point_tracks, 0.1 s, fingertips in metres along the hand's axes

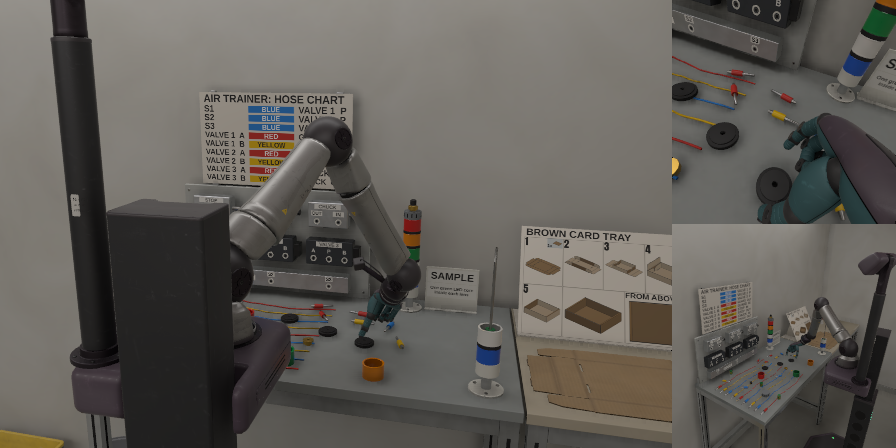R 75 256 1446, -42 85 30, 22 -23 95, 48, tips 15 3 125, 15 89 126, 6 44 74, -10 40 66, -21 39 60. Base. Camera 641, 1 -97 -24
0: (386.3, 285.5, 1.410)
1: (362.4, 330.0, 1.414)
2: (367.1, 319.4, 1.478)
3 thumb: (0.015, 0.003, 0.125)
4 index: (0.015, 0.089, 0.126)
5 middle: (0.006, 0.044, 0.074)
6 ring: (-0.010, 0.040, 0.066)
7 little: (-0.021, 0.039, 0.060)
base: (0.000, 0.000, 0.000)

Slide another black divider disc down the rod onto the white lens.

0: (385.9, 296.1, 1.416)
1: (362.3, 340.0, 1.423)
2: (366.7, 329.7, 1.483)
3 thumb: (0.015, 0.007, 0.125)
4 index: (0.015, 0.085, 0.126)
